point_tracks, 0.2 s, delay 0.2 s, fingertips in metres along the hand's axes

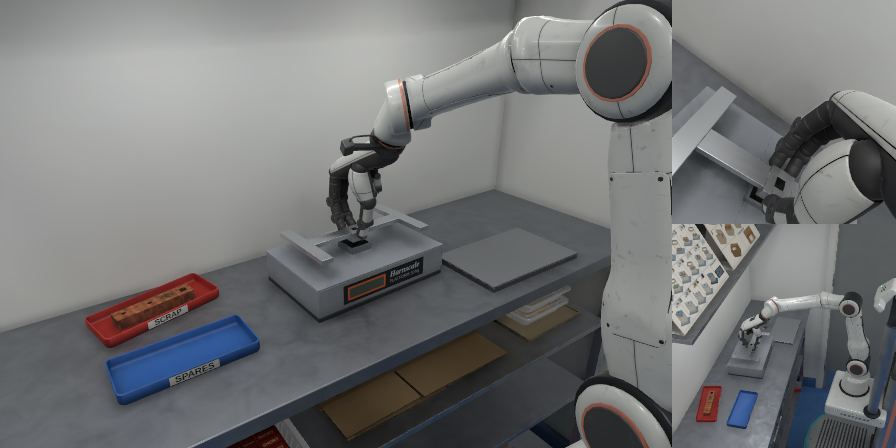R 36 4 1008, 4 92 39, -55 -31 78, 30, tips 21 41 176, 34 92 178, 9 93 177, -14 61 79, -31 59 72. Base. Camera 531, -3 -92 -40
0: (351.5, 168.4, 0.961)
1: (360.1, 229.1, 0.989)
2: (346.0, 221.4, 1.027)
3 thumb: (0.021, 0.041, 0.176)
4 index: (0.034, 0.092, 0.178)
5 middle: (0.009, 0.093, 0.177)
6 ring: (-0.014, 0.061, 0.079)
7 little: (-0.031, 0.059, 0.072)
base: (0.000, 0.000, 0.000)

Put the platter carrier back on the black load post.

0: (351.7, 172.7, 0.964)
1: (358.1, 231.9, 0.997)
2: (348.1, 226.4, 1.025)
3 thumb: (0.024, 0.070, 0.167)
4 index: (0.032, 0.076, 0.173)
5 middle: (0.008, 0.080, 0.172)
6 ring: (-0.014, 0.062, 0.079)
